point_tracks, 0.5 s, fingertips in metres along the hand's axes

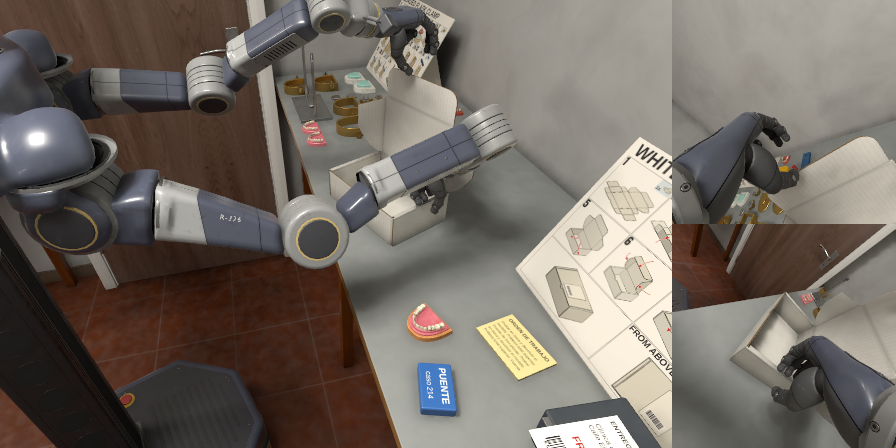R 182 -42 859, 14 70 70, -56 -52 64, 24, tips 15 27 124, 21 66 126, 4 66 125, -12 67 122, -27 69 110. L 165 -329 855, 44 49 75, -70 71 -6, 45, tips 15 -17 124, 24 -77 125, 6 -77 125, -10 -41 66, -22 -39 59. Base. Camera 598, -3 -78 -62
0: (426.5, 152.9, 0.775)
1: (434.0, 207.4, 0.845)
2: (418.8, 196.7, 0.873)
3 thumb: (0.015, 0.027, 0.124)
4 index: (0.021, 0.066, 0.126)
5 middle: (0.004, 0.066, 0.125)
6 ring: (-0.012, 0.067, 0.122)
7 little: (-0.027, 0.069, 0.110)
10: (398.2, 4.7, 0.765)
11: (406.7, 68.7, 0.853)
12: (429.1, 46.3, 0.857)
13 thumb: (0.015, -0.017, 0.124)
14 index: (0.024, -0.077, 0.125)
15 middle: (0.006, -0.077, 0.125)
16 ring: (-0.010, -0.041, 0.066)
17 little: (-0.022, -0.039, 0.059)
base: (0.000, 0.000, 0.000)

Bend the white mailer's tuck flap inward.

0: (425.5, 161.5, 0.789)
1: (434.8, 216.3, 0.853)
2: (417.2, 204.1, 0.887)
4 index: (0.023, 0.081, 0.128)
6 ring: (-0.012, 0.066, 0.121)
10: (398.7, 17.3, 0.777)
11: (409.5, 76.7, 0.866)
12: (426.5, 59.6, 0.869)
13 thumb: (0.015, -0.026, 0.124)
14 index: (0.024, -0.072, 0.125)
15 middle: (0.006, -0.071, 0.125)
16 ring: (-0.010, -0.040, 0.065)
17 little: (-0.021, -0.039, 0.059)
